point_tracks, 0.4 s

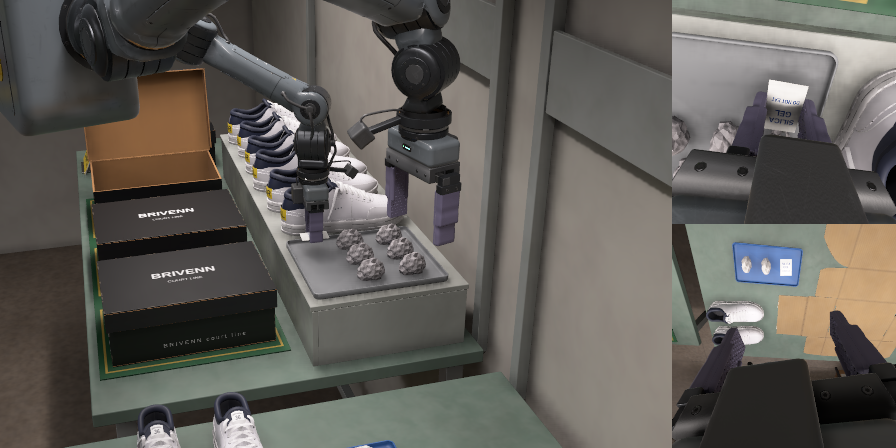R 112 -5 1171, 0 91 42, 52 35 -78, 94. L -48 19 1925, 0 91 42, -21 -41 89, 37. Base. Camera 1004, 0 -91 -42
0: (422.3, 133.8, 1.121)
1: (394.3, 205.1, 1.215)
2: (445.3, 235.1, 1.127)
10: (312.3, 180.6, 1.875)
11: (310.8, 226.2, 1.950)
12: (315.6, 236.9, 1.900)
base: (0.000, 0.000, 0.000)

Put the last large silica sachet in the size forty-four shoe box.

0: (422.0, 134.0, 1.121)
1: (394.0, 205.3, 1.215)
2: (445.0, 235.3, 1.126)
10: (311.9, 141.7, 1.838)
11: (310.4, 190.1, 1.912)
12: (315.0, 199.5, 1.864)
